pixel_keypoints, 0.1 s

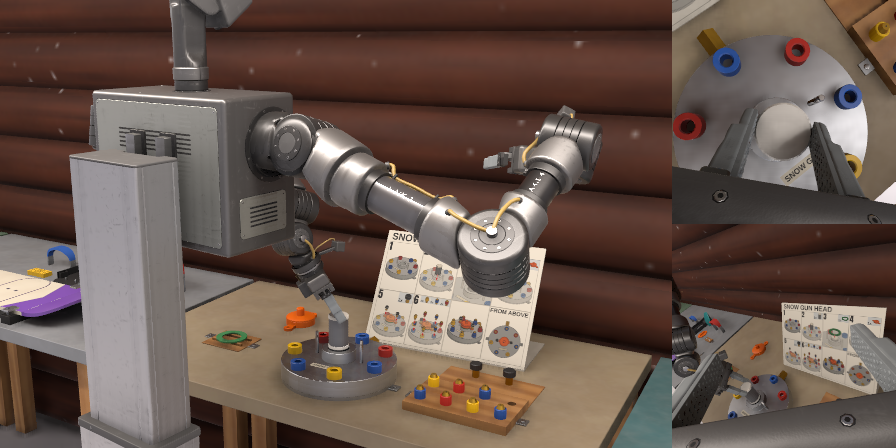R 344 -108 1523, -23 1 97, 97 9 22, 110. L 5 205 1856, 49 82 29, 18 23 -96, 46. Base. Camera 788, -1 -97 -23

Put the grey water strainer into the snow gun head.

R710405500 L475573501504641503499629498 B500500500
